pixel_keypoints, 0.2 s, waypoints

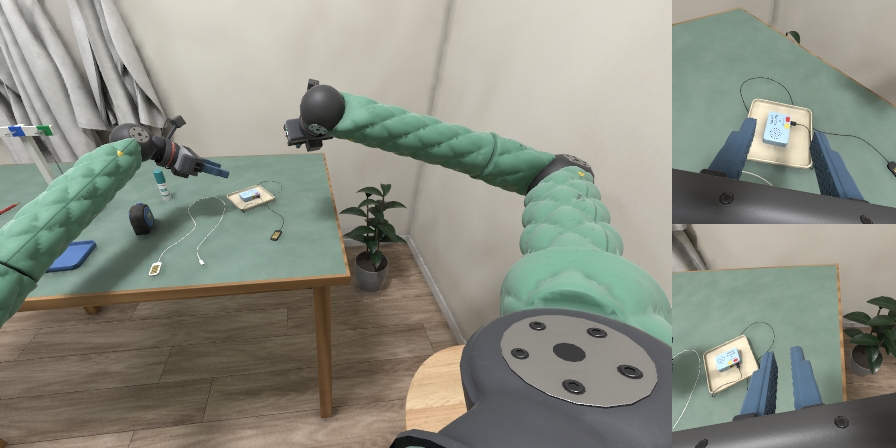R -87 -213 762, -29 4 96, 92 -24 29, 15. L -327 -152 822, 66 16 74, 62 44 -65, 54. Camera 456, 0 -83 -56

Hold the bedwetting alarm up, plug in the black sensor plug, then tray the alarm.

R476353501 L331386475383416477373403478
